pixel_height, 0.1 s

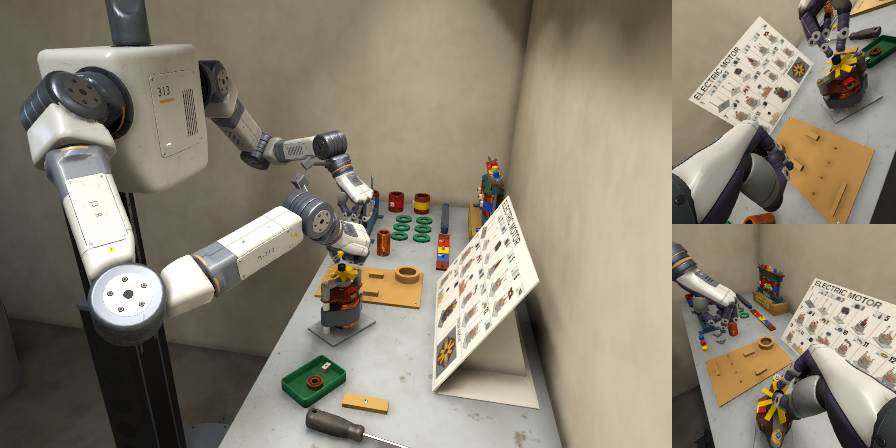R 10 458 892, -15 87 47, 93 -3 36, 0, tips 15 34 125, 16 54 126, 6 44 74, -10 41 66, -21 39 60. L 42 482 1120, -3 100 1, -73 -3 69, 0, tips 21 -43 80, 18 -44 123, 6 -44 74, -10 -41 66, -22 -39 60. Base. Camera 644, 0 39 92, 100 1 0

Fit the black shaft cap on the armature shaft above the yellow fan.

R342255187482499493500t500505500i500497499m500500499r500500499l500500500 L353224162t500499500i500498500m500500500r500500500l500500499 B500500500
